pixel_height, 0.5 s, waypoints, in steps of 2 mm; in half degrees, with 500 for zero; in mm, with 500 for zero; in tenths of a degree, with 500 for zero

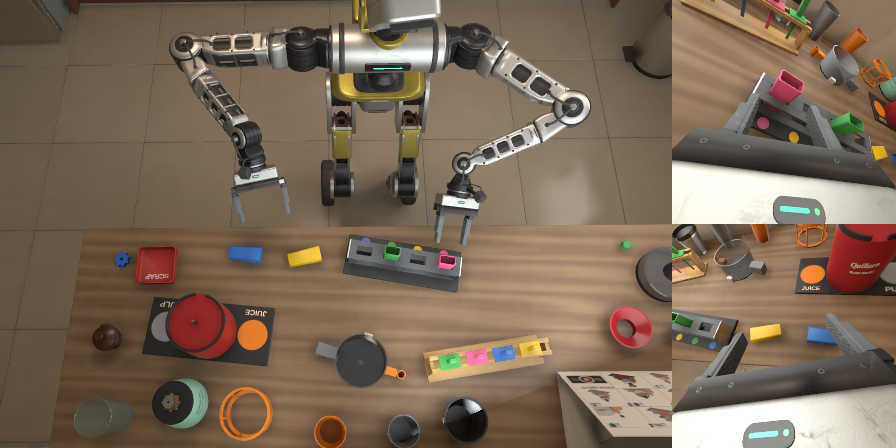R -204 1297 492, 17 62 -77, -98 0 -22, 110. L 295 1378 445, -15 48 -86, -96 -28 1, 66. Base. Camera 2288, -1 94 34, 100 1 0

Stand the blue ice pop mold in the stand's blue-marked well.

R264212496 L445228463528464556500
